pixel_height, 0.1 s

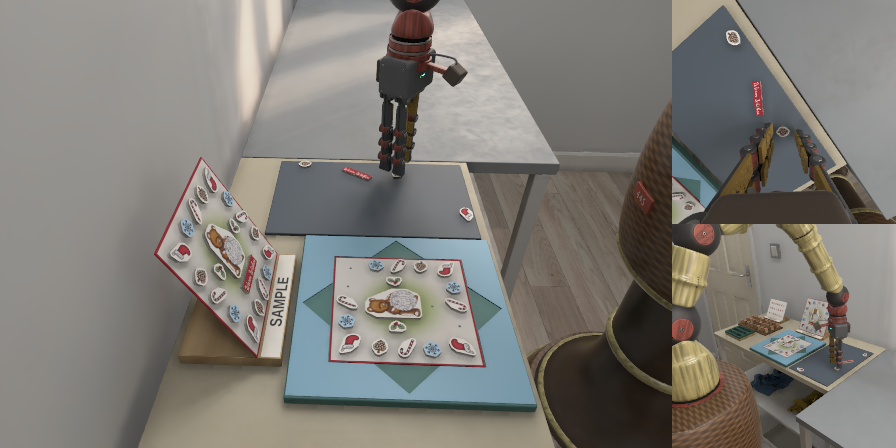R 111 449 748, 0 100 -1, 58 1 82, 34. Camera 495, 0 63 78, 100 0 0

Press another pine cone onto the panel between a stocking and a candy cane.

R398158041
